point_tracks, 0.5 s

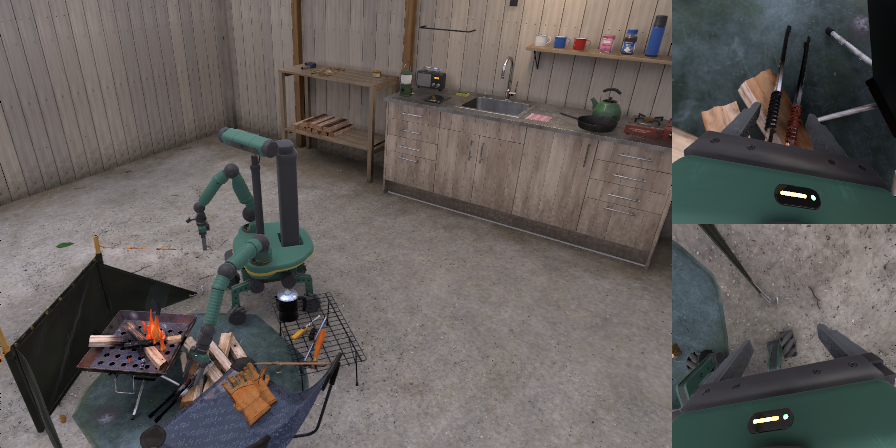R -845 128 3281, 0 88 47, -27 -45 85, 110. L -735 785 2587, -34 94 1, -79 -29 54, 78. Base. Camera 2005, 0 -88 -47
0: (201.2, 226.6, 3.224)
1: (204.0, 248.0, 3.226)
2: (203.0, 238.1, 3.336)
10: (197.9, 355.8, 2.585)
11: (183.9, 373.6, 2.614)
12: (196.2, 382.4, 2.561)
base: (0.000, 0.000, 0.000)

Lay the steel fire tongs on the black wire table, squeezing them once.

10: (196.3, 359.2, 2.584)
11: (182.3, 377.1, 2.612)
12: (194.6, 385.9, 2.558)
